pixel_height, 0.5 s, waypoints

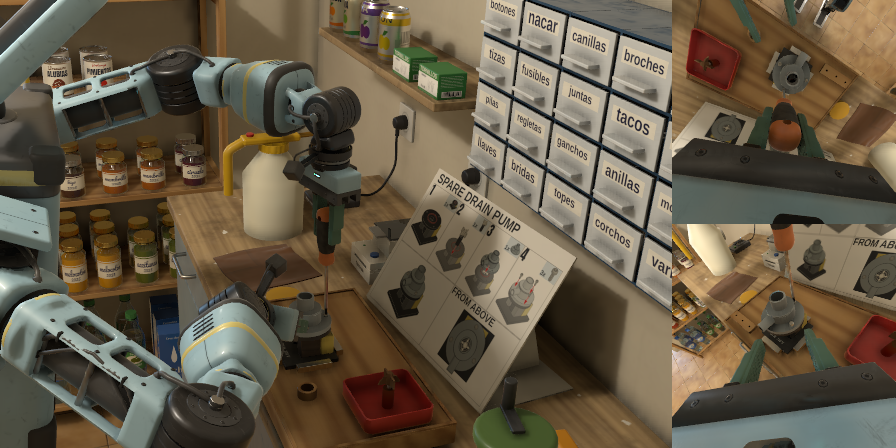R -60 726 1195, 30 53 79, 94 -1 -34, 56. L 6 613 1298, -1 100 0, -58 -1 82, 32. Base. Camera 877, 1 42 91, 100 -3 0

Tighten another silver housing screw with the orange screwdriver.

R283321152 L326232261499594500468 B500500500
